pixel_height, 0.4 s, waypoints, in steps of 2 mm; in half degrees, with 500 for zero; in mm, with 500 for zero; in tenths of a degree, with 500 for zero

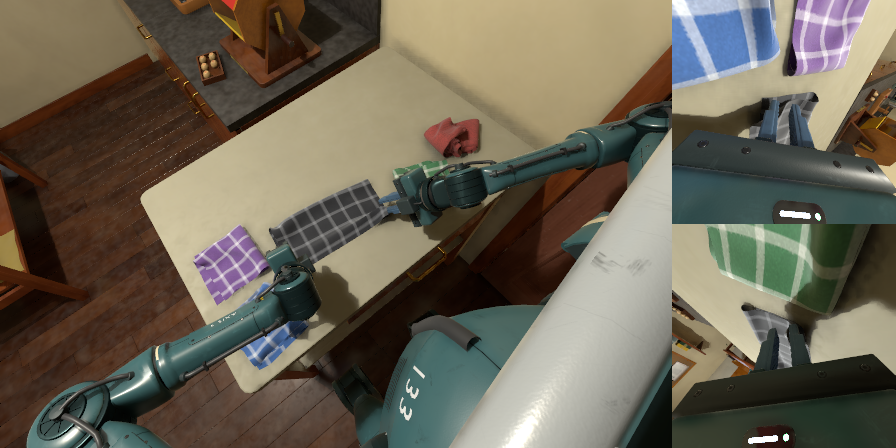R 60 645 356, -59 76 28, 41 58 -70, 16. L -169 644 228, -31 77 56, -38 -64 67, 16. Base. Camera 1505, -8 90 43, 100 9 0

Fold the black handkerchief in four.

R395213434487509474500 L293269435478500488500 B500500500
